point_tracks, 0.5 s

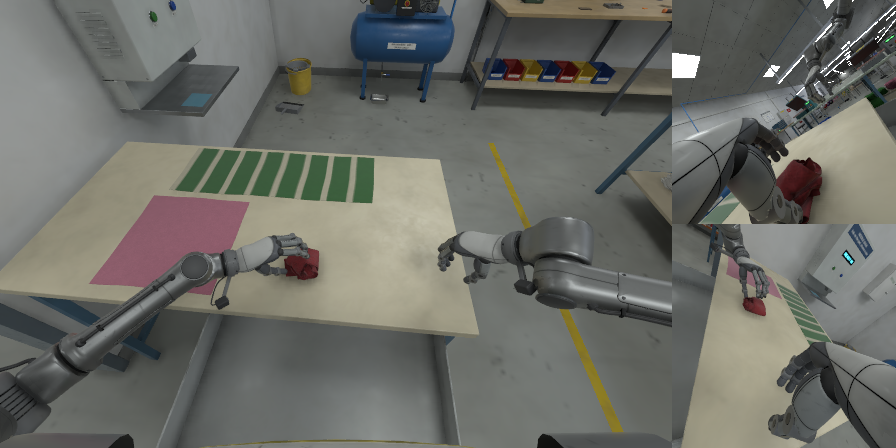R 286 113 661, -1 64 77, -72 -54 44, 40, tips 14 22 135, 25 79 135, 7 78 135, -11 79 131. L -112 103 742, 57 29 77, -71 65 28, 67, tips 12 -8 134, 25 -92 136, 7 -92 136, -12 -92 132. Base. Head 0 50. Camera 1506, 0 -64 -77
0: (475.4, 241.1, 0.569)
1: (467.2, 278.7, 0.648)
2: (444.3, 263.1, 0.675)
3: (0.014, 0.022, 0.135)
4: (0.025, 0.079, 0.135)
5: (0.007, 0.078, 0.135)
6: (-0.011, 0.079, 0.131)
10: (257.2, 252.3, 0.650)
11: (282.0, 271.7, 0.754)
12: (303.7, 251.6, 0.729)
13: (0.012, -0.008, 0.134)
14: (0.025, -0.092, 0.136)
15: (0.007, -0.092, 0.136)
16: (-0.012, -0.092, 0.132)
base: (0.000, 0.000, 0.000)
head: (-0.001, 0.877)

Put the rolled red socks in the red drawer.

0: (475.5, 241.1, 0.569)
1: (467.2, 278.7, 0.648)
2: (444.3, 263.1, 0.675)
4: (0.025, 0.078, 0.136)
5: (0.007, 0.078, 0.136)
10: (255.8, 252.7, 0.647)
11: (280.5, 272.4, 0.752)
12: (302.9, 251.6, 0.727)
13: (0.011, -0.008, 0.134)
14: (0.025, -0.094, 0.135)
15: (0.007, -0.094, 0.136)
16: (-0.011, -0.094, 0.131)
